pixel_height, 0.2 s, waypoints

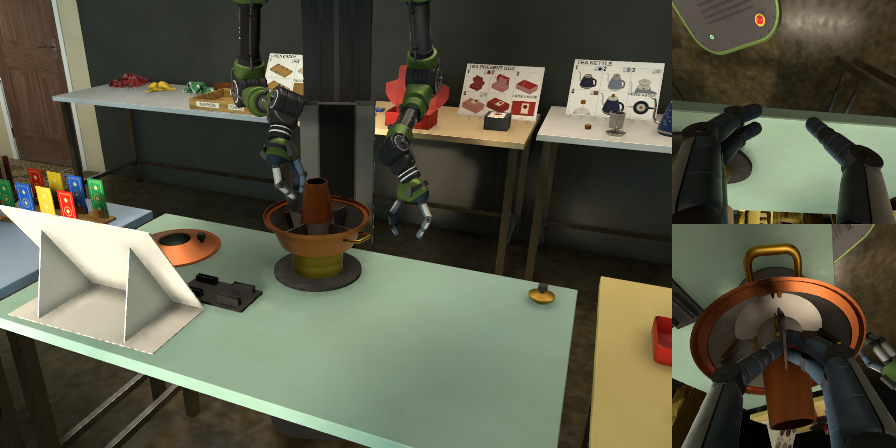R -113 530 1439, 29 95 -12, 63 -9 77, 0, tips 0 -8 145, 12 7 146, -12 8 146. L 202 673 1507, -9 97 -21, 91 0 -42, 48, tips 0 33 146, 12 -32 146, -12 -32 147. Base. Camera 736, 0 40 92, 100 1 0

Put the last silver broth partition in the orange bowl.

R294194199t500510495i500491496m500492497 L408230063500500500499t500500500i500500500m500500500 B500500500
